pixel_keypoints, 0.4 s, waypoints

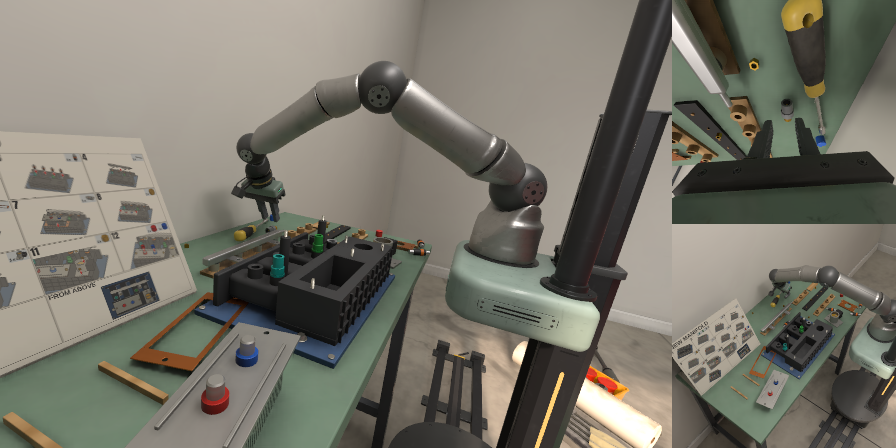R -196 -24 987, 8 76 65, -91 -20 35, 30. Base. Camera 311, 12 -96 -26

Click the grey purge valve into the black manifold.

R414453461438492486423487486 B500500500
